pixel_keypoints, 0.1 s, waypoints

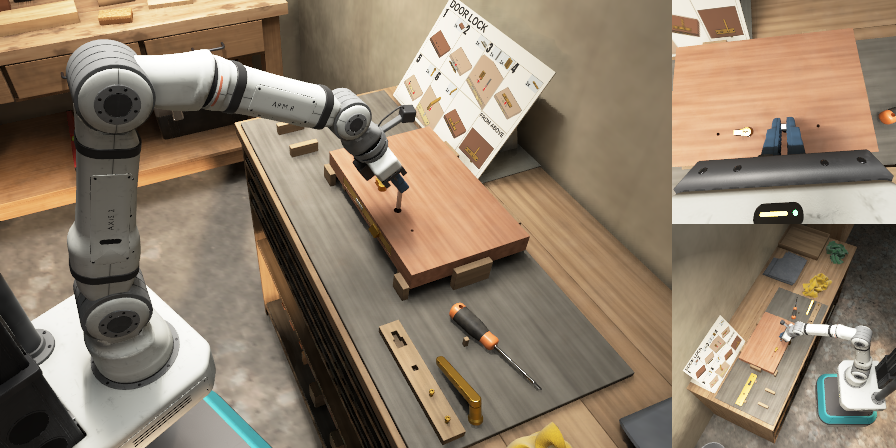R 125 -79 1124, 49 46 74, 38 65 -66, 7. Camera 886, 0 -71 -70

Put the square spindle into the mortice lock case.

R534396509560441506564450510
